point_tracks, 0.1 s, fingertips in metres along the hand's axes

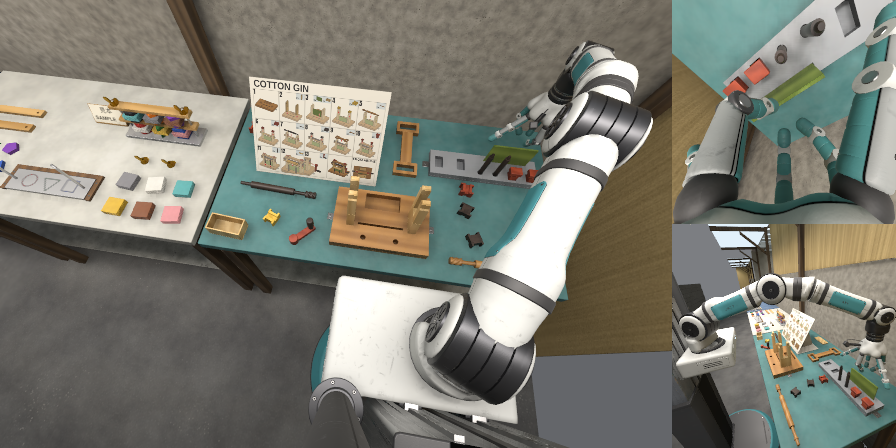R 588 -271 911, 0 43 90, 15 -89 42, 32, tips 0 -24 146, 113 -37 129, 14 19 147, -14 19 147, -113 -36 129. Base. Camera 1659, 0 -43 -90
0: (550.5, 104.9, 0.803)
1: (526.0, 142.1, 0.900)
2: (524.0, 129.2, 0.922)
3 thumb: (0.000, -0.024, 0.146)
4 index: (0.113, -0.037, 0.129)
5 middle: (0.014, 0.019, 0.147)
6 ring: (-0.014, 0.019, 0.147)
7 little: (-0.113, -0.036, 0.129)
base: (0.000, 0.000, 0.000)

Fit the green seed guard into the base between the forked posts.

0: (549.2, 106.3, 0.808)
1: (524.9, 143.2, 0.905)
2: (522.9, 130.4, 0.927)
4 index: (0.112, -0.036, 0.130)
5 middle: (0.014, 0.019, 0.146)
6 ring: (-0.014, 0.020, 0.146)
